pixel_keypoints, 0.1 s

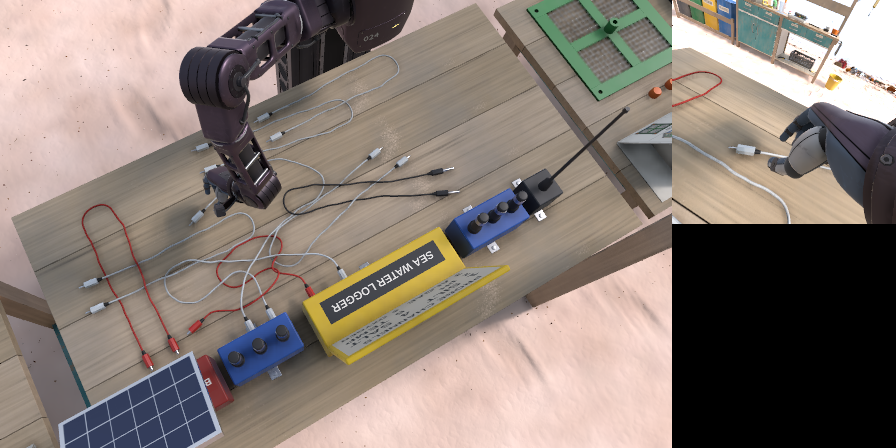R -272 -57 1236, -37 48 80, -55 -81 23, 15, tips 12 20 104, 13 59 105, 5 36 62, -8 34 55, -18 33 50. Base. Camera 1231, 6 -31 -95

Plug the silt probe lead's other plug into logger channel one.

R380420510374474509367461507t500500500i500500500m500500500r500500500l500500500 B500500500
